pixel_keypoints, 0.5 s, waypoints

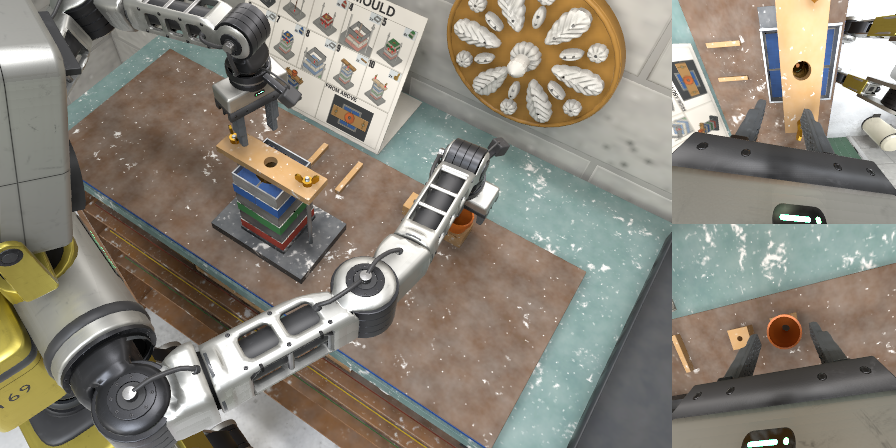R 233 -30 1134, 17 31 94, 82 48 -31, 68. L -134 -160 1047, -1 55 84, -79 51 -34, 50. Base. Camera 1893, 0 -54 -84

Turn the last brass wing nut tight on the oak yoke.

R626437500604456500645490500 L388266512383364507412325515 B500500500
